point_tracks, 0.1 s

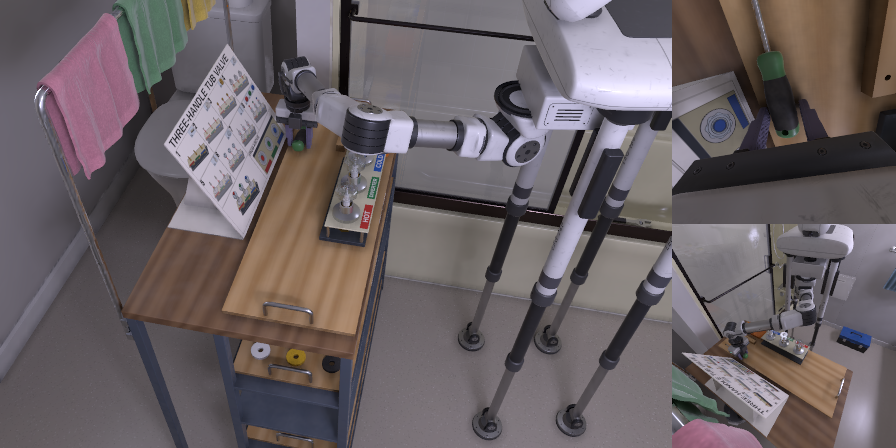R -100 -225 1699, -1 69 73, 98 15 -13, 42. Camera 1096, 2 -69 -72
0: (297.1, 104.7, 1.612)
1: (287.8, 139.4, 1.703)
2: (309.6, 142.4, 1.695)

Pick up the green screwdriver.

0: (297.1, 104.7, 1.612)
1: (288.5, 139.5, 1.702)
2: (308.9, 142.3, 1.695)
